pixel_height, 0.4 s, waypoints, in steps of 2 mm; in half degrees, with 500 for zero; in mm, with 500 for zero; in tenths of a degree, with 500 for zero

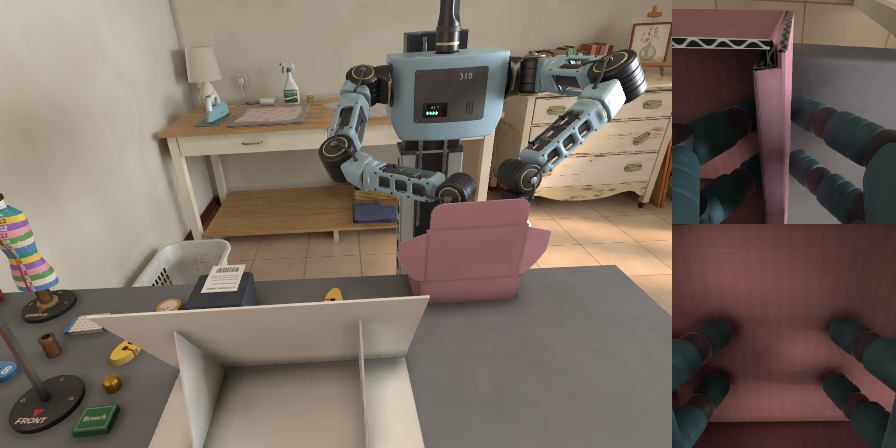R 223 556 737, 0 100 0, 100 0 2, 52, tips 18 -36 130, 19 33 130, -19 32 130, -19 -42 131. L 354 544 750, -6 99 -14, 100 6 2, 4, tips 18 9 129, 19 -11 128, -19 -11 128, -19 8 129. Base. Camera 1332, -3 47 88, 100 6 0

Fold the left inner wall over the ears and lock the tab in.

R446283383501500500508t500497501i500505501m500507501r500503500 L502272390500500499496t500493497i500505498m500507497r500486493 B500500500
